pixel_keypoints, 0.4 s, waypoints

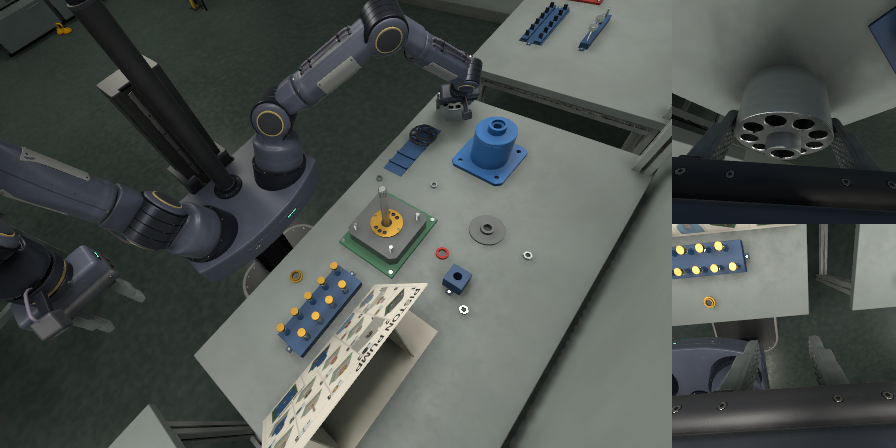R -345 137 527, 19 50 84, -65 71 -28, 50. L 398 -409 1115, 18 -1 98, -98 8 18, 90. Base. Camera 1649, -19 -50 -84

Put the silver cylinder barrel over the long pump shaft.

R217587500 L617296441596321448628315448 B500500500
